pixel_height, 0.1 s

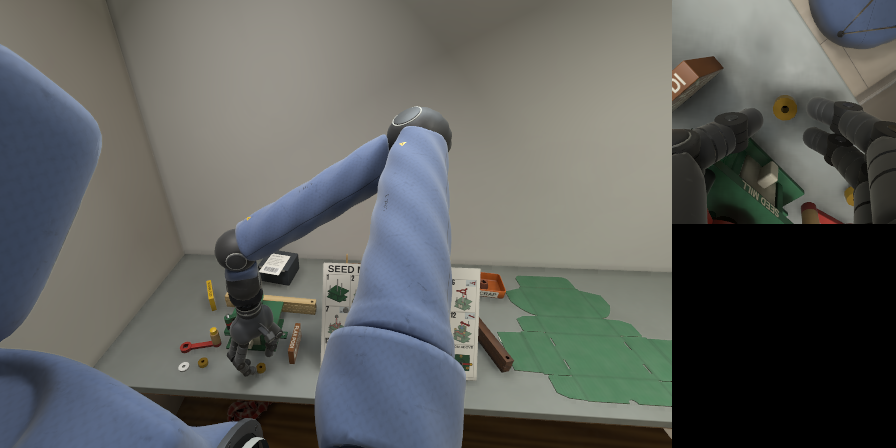R -212 745 547, 0 100 0, -72 0 -69, 38, tips 0 -31 177, 15 30 178, -15 30 178. Base. Camera 798, 0 51 86, 100 1 0

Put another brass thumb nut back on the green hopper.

R258358049500500500499t500500500i500500500m500500500 B500500500
